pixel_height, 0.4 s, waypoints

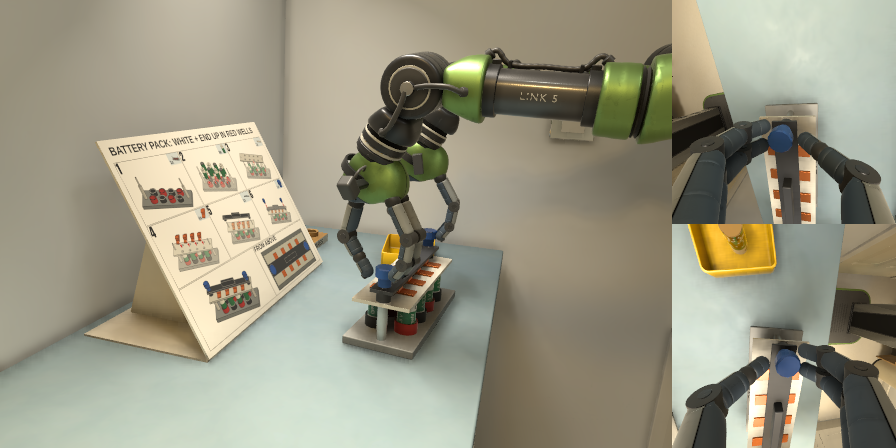R 160 234 877, 17 98 -3, 96 -17 -21, 30, tips 0 -24 145, 12 23 147, -12 23 147. L 70 233 680, 14 99 -10, -81 17 55, 30, tips 0 24 146, 12 -23 147, -12 -23 147. Base. Camera 348, 1 25 97, 100 -4 0

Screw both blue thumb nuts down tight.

R427230114500513500489t500505500i500495500m500494500 L383266115500513500488t500494500i500505500m500506500 B500500500
